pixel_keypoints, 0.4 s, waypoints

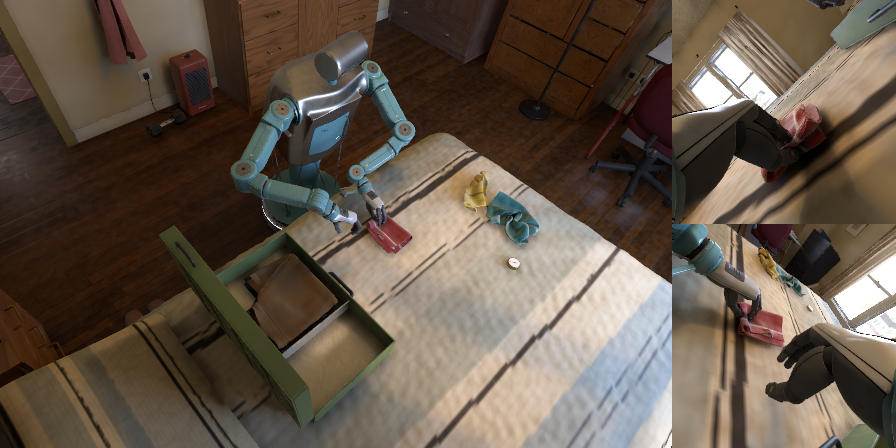R 39 24 1616, -1 61 79, 100 -5 4, 36, tips 15 21 124, 21 72 125, 4 72 125. L 179 -10 1783, 24 84 48, -60 -26 76, 5, tips 17 -35 124, 22 -55 126, 4 -56 127. Base. Camera 1409, 7 -61 -79

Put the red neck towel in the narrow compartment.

R510478500t500500500i500501500m500500500 L537454493541491491543492496t501481493i498515494m500510495 B500500500
